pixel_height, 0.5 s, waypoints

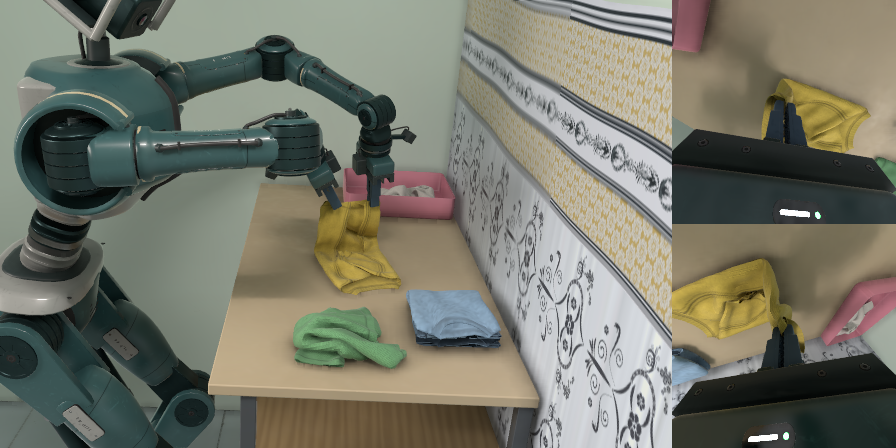R 28 513 1434, 42 83 37, -32 -24 92, 4. L 112 515 1466, 6 97 24, 31 21 -93, 4. Base. Camera 646, 2 37 93, 100 -6 0

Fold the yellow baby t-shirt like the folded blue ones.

R334200133500500500502 L372198131500500500502 B500496500
